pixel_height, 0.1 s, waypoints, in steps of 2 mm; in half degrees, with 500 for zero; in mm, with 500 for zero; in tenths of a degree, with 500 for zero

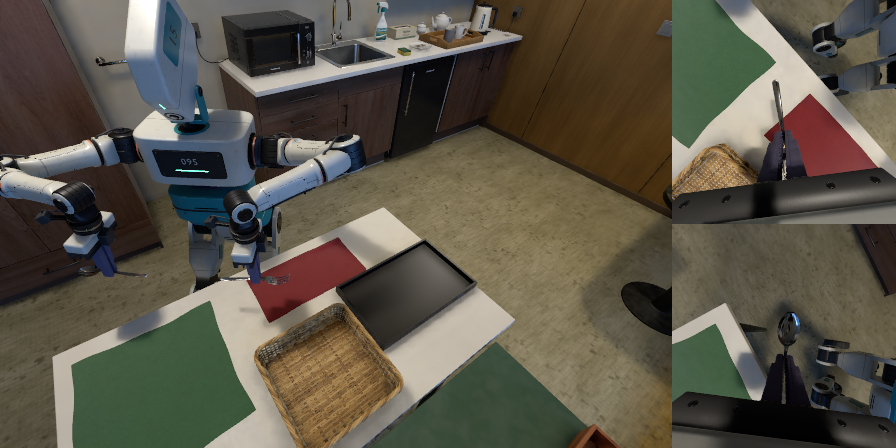R -609 737 568, -12 99 -3, 3 3 100, 6. L -200 738 555, 0 100 0, 3 0 100, 6. Base. Camera 1651, 2 69 73, 100 -3 0

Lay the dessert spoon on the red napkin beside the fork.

R109270457501499500494 L255276457500501500494 B504500524
